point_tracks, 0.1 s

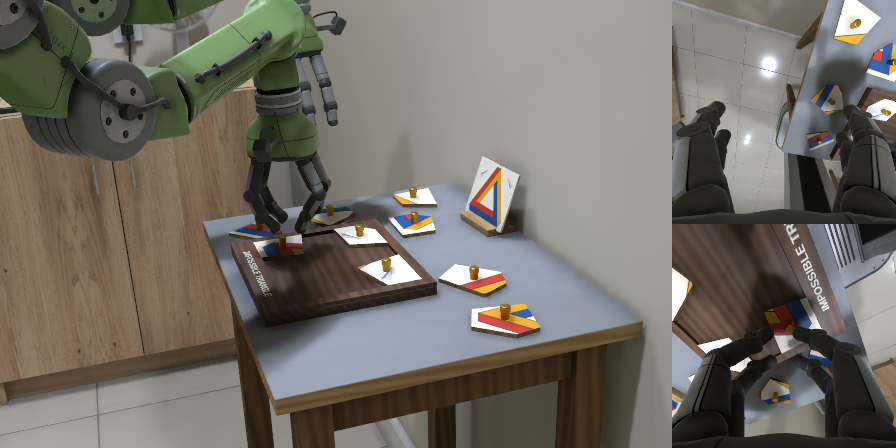R -62 -8 1129, 7 92 39, -97 -2 23, 20, tips 19 -18 147, 18 18 147, -18 17 147, -18 -17 146. L -57 -179 1308, 6 93 37, 48 30 -83, 126, tips 18 74 147, 18 -74 147, -18 -74 147, -18 74 147. Base. Camera 462, -6 -93 -37
0: (280.8, 132.3, 1.082)
1: (303.7, 217.4, 1.124)
2: (275.5, 216.9, 1.133)
3: (0.019, -0.018, 0.147)
4: (0.018, 0.018, 0.147)
5: (-0.018, 0.017, 0.147)
6: (-0.018, -0.017, 0.146)
10: (292.5, 32.5, 1.263)
11: (320.2, 118.4, 1.247)
12: (279.1, 101.5, 1.368)
13: (0.018, 0.074, 0.147)
14: (0.018, -0.074, 0.147)
15: (-0.018, -0.074, 0.147)
16: (-0.018, 0.074, 0.147)
base: (0.000, 0.000, 0.000)

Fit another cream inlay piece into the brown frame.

0: (310.9, 127.2, 1.062)
1: (333.5, 213.5, 1.105)
2: (303.1, 214.8, 1.109)
3: (0.019, -0.019, 0.147)
4: (0.018, 0.018, 0.146)
5: (-0.018, 0.017, 0.146)
6: (-0.018, -0.018, 0.147)
10: (292.7, 32.5, 1.263)
11: (320.4, 118.5, 1.247)
12: (279.3, 101.5, 1.368)
